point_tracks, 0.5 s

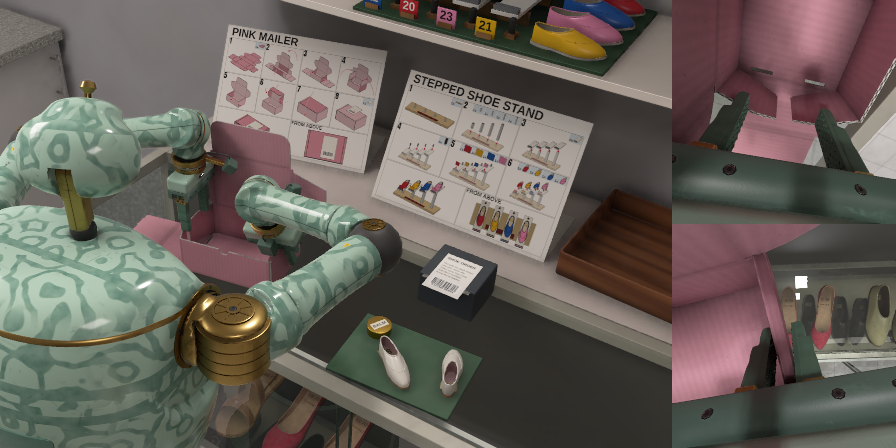R -102 69 1691, 20 55 81, 92 18 -35, 16. L -295 -19 1713, -2 80 60, -37 56 -75, 66. Base. Camera 1105, 2 -80 -60
0: (270.0, 224.4, 1.594)
1: (277.7, 254.6, 1.697)
2: (293.4, 258.0, 1.685)
10: (189.2, 166.0, 1.640)
11: (184.0, 225.5, 1.681)
12: (204.2, 203.1, 1.745)
base: (0.000, 0.000, 0.000)

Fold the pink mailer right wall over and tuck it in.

0: (269.1, 229.2, 1.606)
1: (280.7, 260.2, 1.707)
2: (293.2, 262.7, 1.695)
10: (189.5, 171.0, 1.647)
11: (184.2, 230.4, 1.686)
12: (204.6, 207.8, 1.751)
